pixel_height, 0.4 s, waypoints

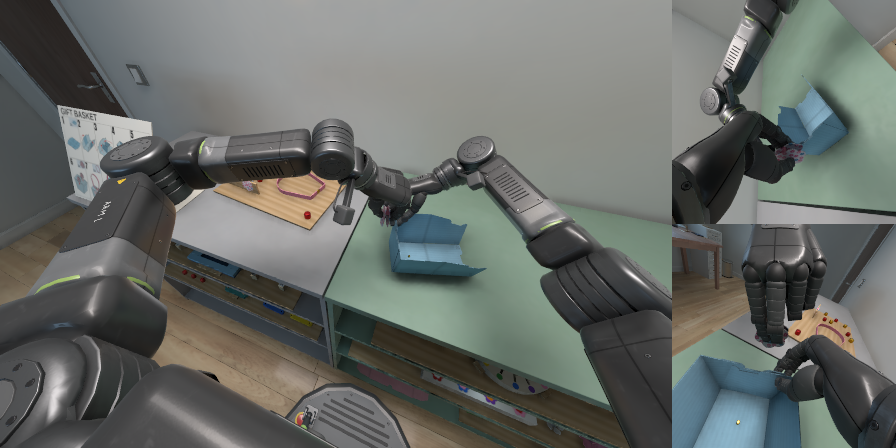R 148 418 404, -26 94 -24, -94 -18 30, 0, tips 15 41 124, 24 55 125, 6 55 124, -10 43 56, -22 42 51. L 110 359 369, 8 94 34, -100 6 7, 7, tips 15 -34 124, 24 -56 126, 6 -57 125, -10 -43 56, -22 -42 51. Base. Head 22 44. Camera 510, -1 73 69, 100 2 0

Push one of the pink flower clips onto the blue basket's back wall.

R395220092500500500500t501511496i498493498m500496498r500500500l500500500 L399223136500508500493t502482494i498511496m499506497r500500500l500500500
